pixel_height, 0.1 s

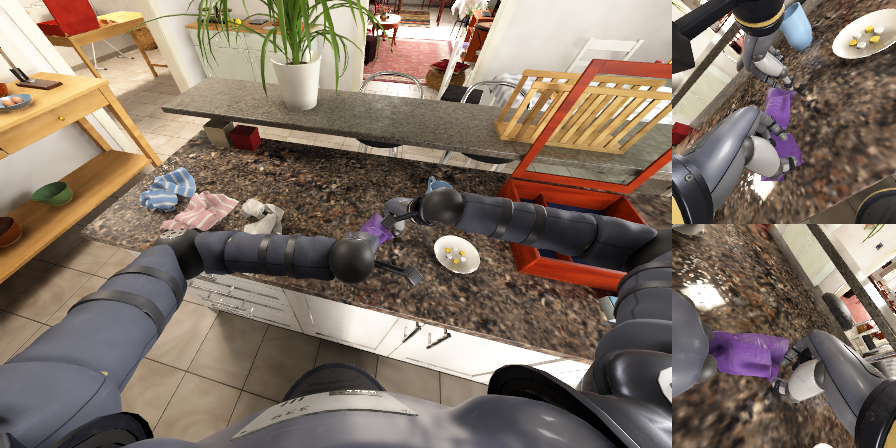R 156 511 385, 0 100 0, -33 0 95, 11, tips 15 28 124, 15 65 125, 6 44 74, -10 40 66, -22 39 60. L 72 510 273, 0 100 1, -32 1 -95, 15, tips 15 -25 125, 15 -68 125, 6 -44 74, -10 -40 66, -22 -39 60. Base. Head -6 52. Camera 545, 0 78 62, 100 0 0

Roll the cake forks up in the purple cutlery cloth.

R389229029501500500501t500500500i500501500m500500500r500500501l500500500 L363264030500499499501t500500499i500499500m500500500r500500501l501500501 B500500500
